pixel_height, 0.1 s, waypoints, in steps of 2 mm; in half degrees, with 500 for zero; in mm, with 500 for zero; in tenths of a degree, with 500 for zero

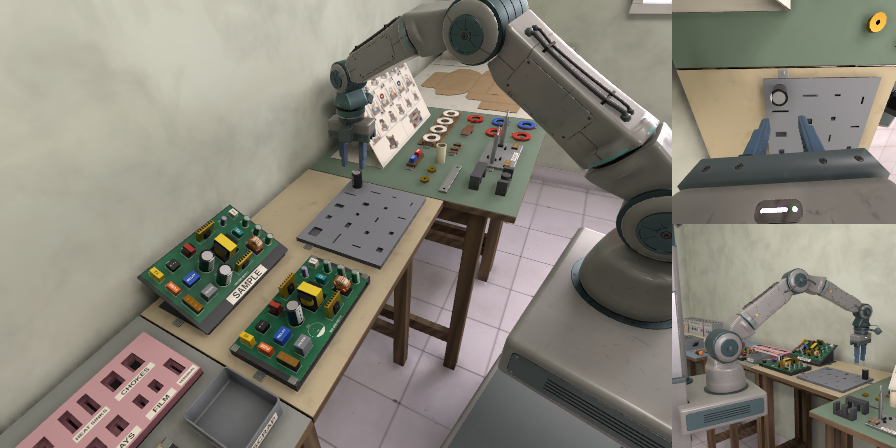R 2 494 868, -1 100 -3, 89 0 -45, 40. Base. Camera 1398, -6 63 78, 100 9 0

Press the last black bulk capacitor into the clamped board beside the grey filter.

R355161445504508498500
